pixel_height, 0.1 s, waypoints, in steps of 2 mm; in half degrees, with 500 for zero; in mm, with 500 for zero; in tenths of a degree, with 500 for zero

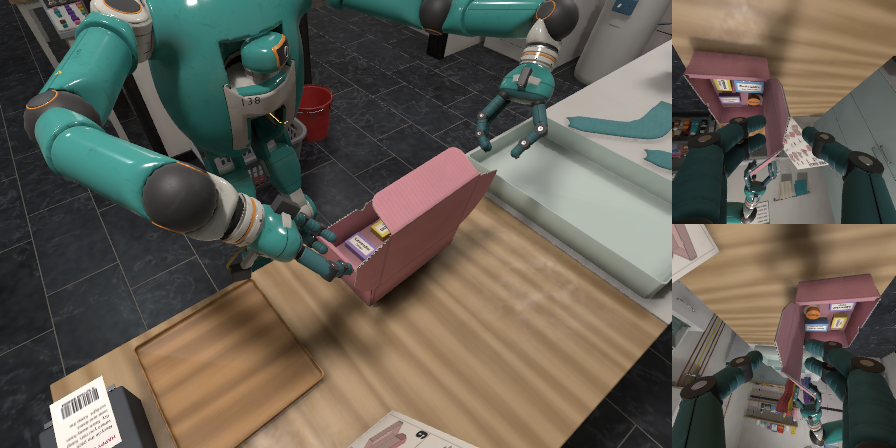R -13 446 332, 66 72 22, -47 17 87, 46, tips 0 -32 145, 12 31 146, -12 31 147. L 303 447 581, -35 72 -59, 75 -17 -65, 39, tips 0 29 145, 12 -27 147, -12 -28 146. Base. Camera 1480, -1 75 66, 100 2 0

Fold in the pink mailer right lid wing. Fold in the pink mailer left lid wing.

R335255514500500500499t500500500i500499500m500498500 L498150513501500500499t500500500i500499500m500500500 B501500500
